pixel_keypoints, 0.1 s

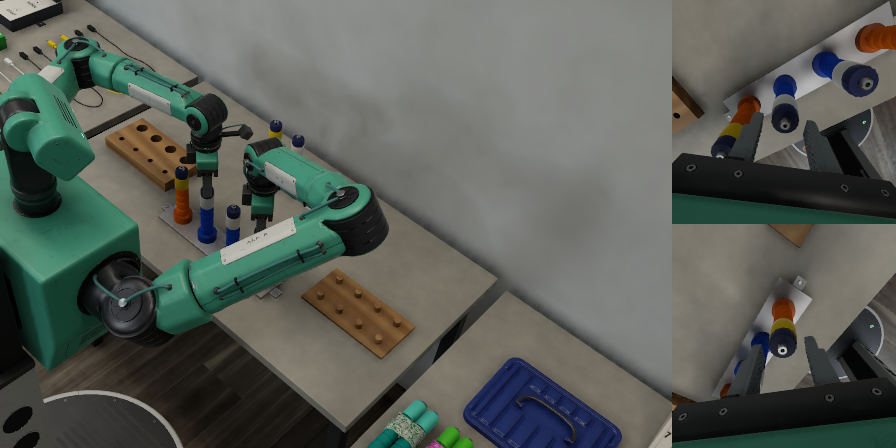R -170 5 1792, -12 69 71, 2 72 -70, 46. L -303 -94 1864, -11 69 71, 15 72 -68, 46. Base. Camera 1477, 12 -70 -71

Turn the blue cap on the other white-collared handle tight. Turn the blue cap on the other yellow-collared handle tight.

R428428482426471483425502483 L368359483 B500500500
